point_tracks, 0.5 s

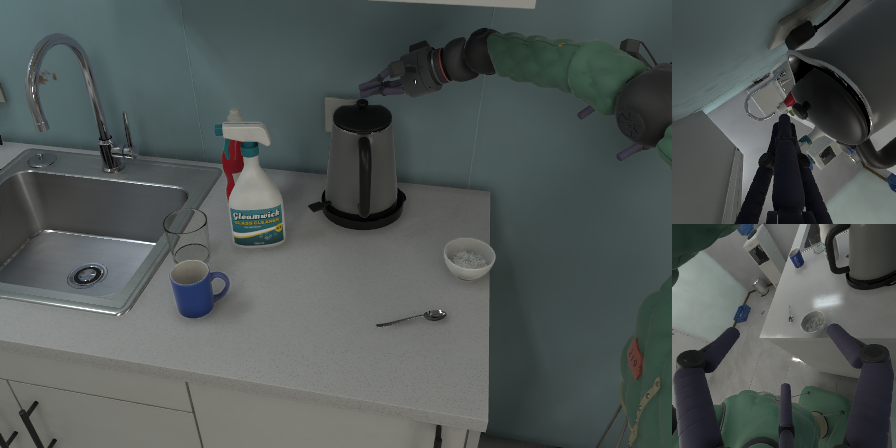R 450 -160 1022, -84 54 -3, -35 -50 79, 102. L 59 -262 1184, -84 16 52, 41 81 41, 2. Camera 772, -1 -80 -60
0: (659.5, 90.2, 1.026)
1: (627.6, 142.8, 0.974)
2: (577.0, 115.3, 1.070)
10: (420.9, 71.5, 1.122)
11: (367.3, 94.5, 1.189)
12: (362.9, 84.4, 1.180)

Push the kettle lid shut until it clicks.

0: (660.0, 90.3, 1.025)
1: (628.0, 142.9, 0.974)
2: (577.3, 115.2, 1.070)
10: (420.5, 90.5, 1.146)
11: (367.7, 111.3, 1.213)
12: (363.8, 102.4, 1.205)
